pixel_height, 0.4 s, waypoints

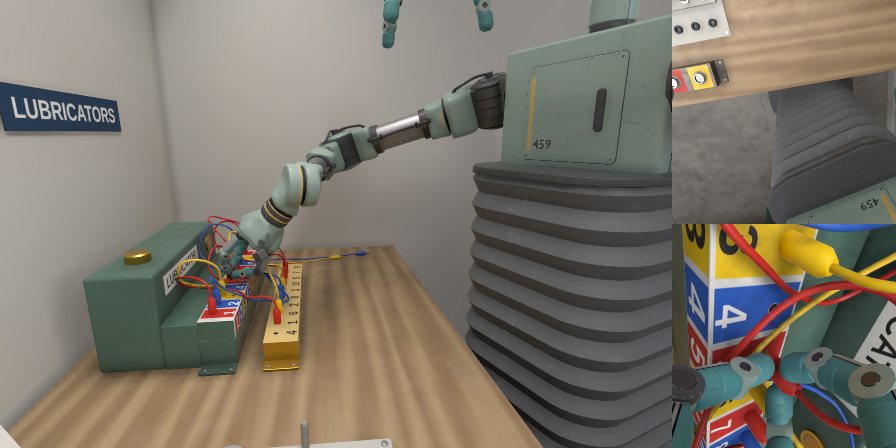R -227 269 762, -66 73 16, -70 -68 23, 10, tips 0 -16 146, 11 0 143, -13 3 145. L 116 -134 556, 0 100 0, -40 0 91, 142, tips 0 82 147, 71 -41 147, -71 -41 147. Base. Camera 384, -1 23 97, 100 3 0

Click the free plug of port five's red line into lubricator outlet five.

R231269109500500499490t500497502i483498491m518494490 L419024519500500500500 B500500500
